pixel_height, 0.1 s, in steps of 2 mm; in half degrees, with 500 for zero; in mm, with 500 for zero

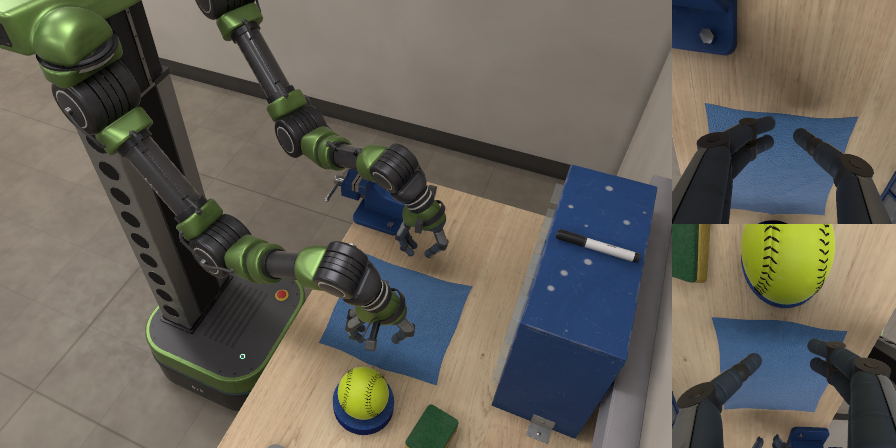R 42 1009 604, -2 99 11, -98 -4 19, 51, tips 0 -33 145, 12 34 147, -12 36 147. L 145 1039 837, -1 100 0, 92 1 -40, 20, tips 0 19 145, 12 -18 146, -12 -18 146. Camera 2020, -3 75 66, 100 4 0

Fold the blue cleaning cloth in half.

R382333485502502500478t500512500i500488500m500488500 L413265476500502500501t500500500i500500500m500500500
